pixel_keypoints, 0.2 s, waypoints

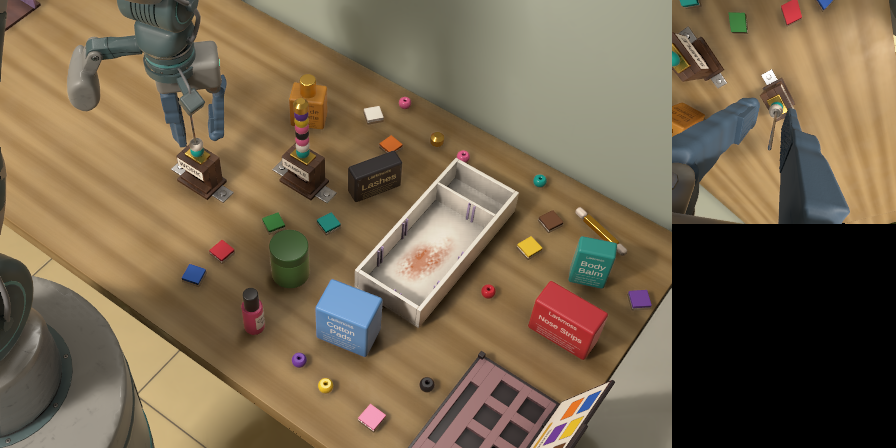R -208 -126 1414, 1 59 81, -99 13 -8, 31. Base. Camera 1176, 0 -59 -81

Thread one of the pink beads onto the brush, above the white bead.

R333230470 B500500500
